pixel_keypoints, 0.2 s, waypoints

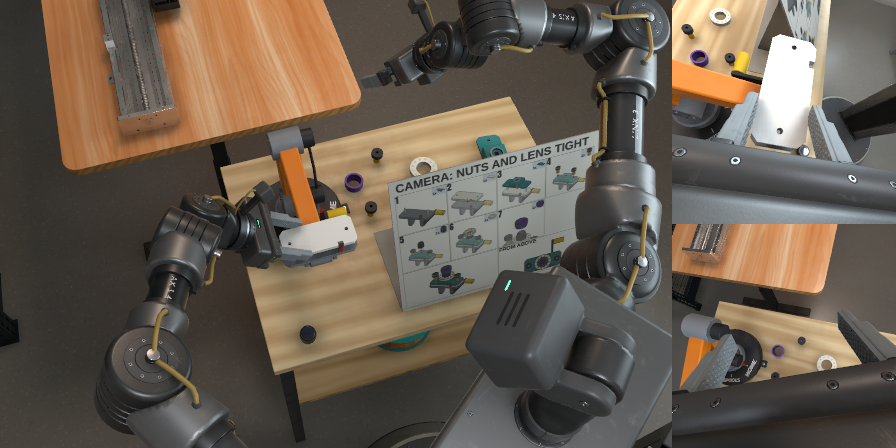R 102 -289 1249, -42 -6 90, 76 -57 32, 110. L -65 26 1196, 71 13 69, 30 84 -46, 55. Base. Camera 1308, 0 -48 -87

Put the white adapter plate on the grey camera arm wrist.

R590247500 L407509503467545505457499501 B500500500
